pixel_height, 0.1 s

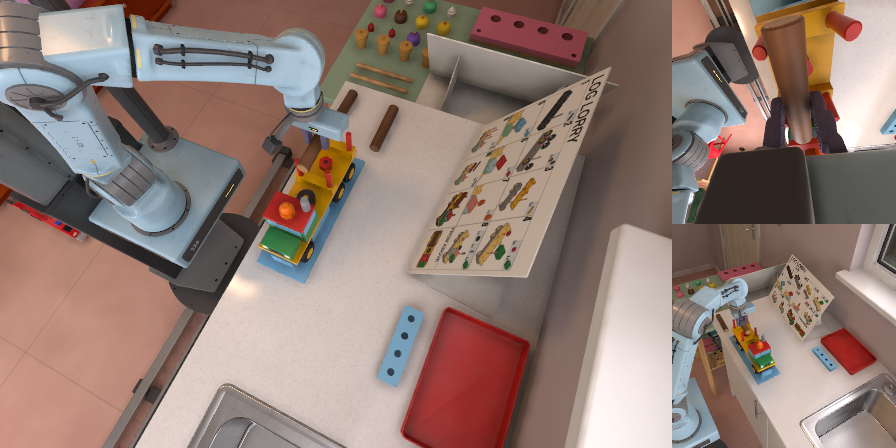R -87 608 436, 0 100 0, 91 0 -42, 26. Base. Camera 769, -6 92 38, 100 6 0

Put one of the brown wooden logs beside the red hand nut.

R311139156500500500496 B500500500
